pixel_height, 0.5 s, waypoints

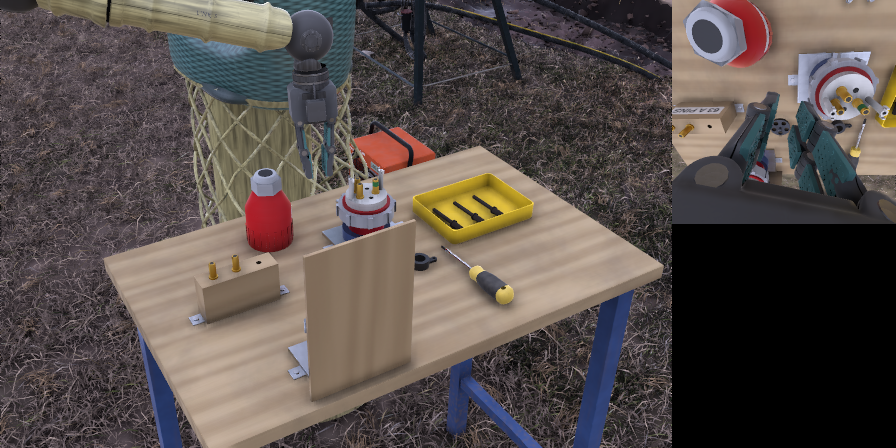R -49 726 1321, 4 99 -15, 98 -1 18, 23. Base. Camera 913, -1 54 84, 100 2 0

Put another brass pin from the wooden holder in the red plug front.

R234219143464476489500 B500500500
